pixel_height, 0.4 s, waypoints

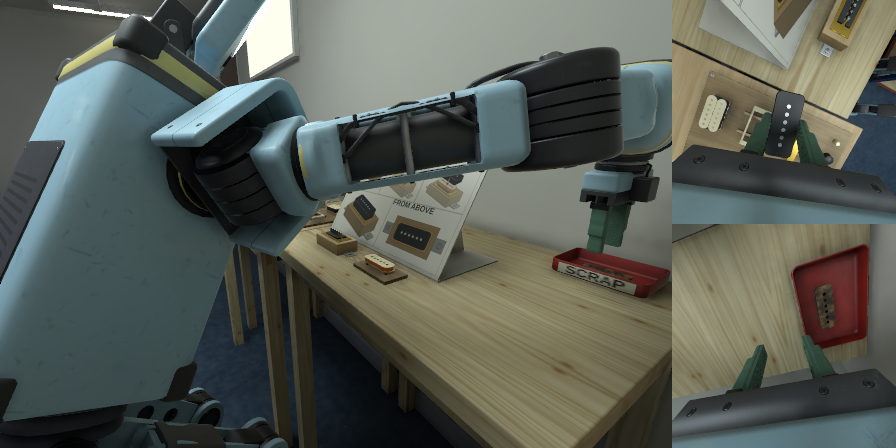R 451 189 500, 1 100 -1, 89 -1 46, 50. L -90 165 977, 17 97 -18, -75 0 -66, 35. Base. Camera 285, -1 28 96, 100 3 0

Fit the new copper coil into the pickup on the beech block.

R604241096500500500500 L308187120500500500465 B482560452
